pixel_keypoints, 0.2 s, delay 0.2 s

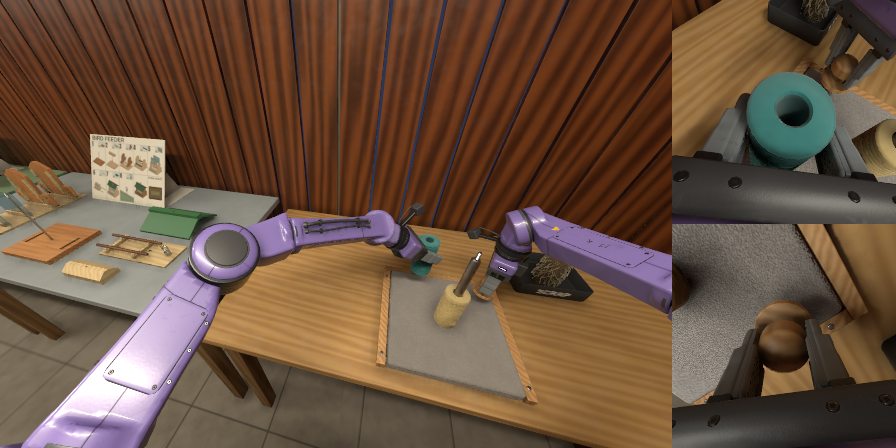R 428 170 630, 0 79 61, 63 -47 62, 40. L 268 77 640, 82 32 47, 22 59 -78, 57. Base. Camera 624, 0 -79 -61

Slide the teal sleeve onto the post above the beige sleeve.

R671541495649596500652578491 L573461365613499378597477377 B500500500
